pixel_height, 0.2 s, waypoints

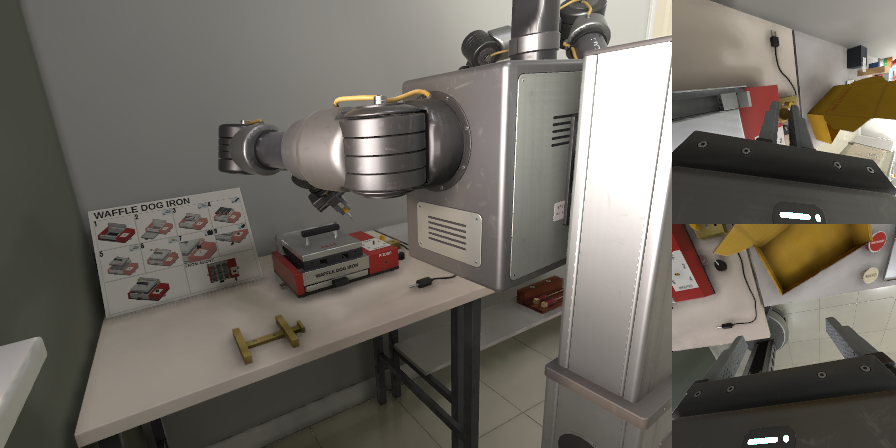R 385 140 1096, 0 100 0, 87 0 50, 110. L 1 279 1152, 45 68 58, 82 -57 3, 14. Base. Camera 452, -2 27 96, 100 9 0

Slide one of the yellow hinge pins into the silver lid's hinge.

R471154312 L327210174486476478486 B500500500
